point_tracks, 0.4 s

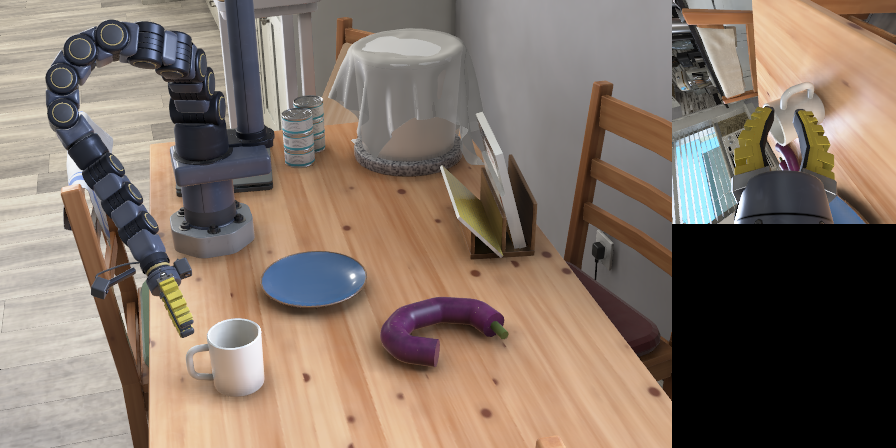R -232 148 1460, 47 79 -38, -10 48 87, 24. Camera 913, -5 -88 -47
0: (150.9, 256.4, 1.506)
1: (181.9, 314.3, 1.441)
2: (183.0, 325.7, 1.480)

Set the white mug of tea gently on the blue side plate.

0: (154.1, 276.8, 1.490)
1: (193.2, 333.7, 1.432)
2: (193.2, 344.0, 1.469)
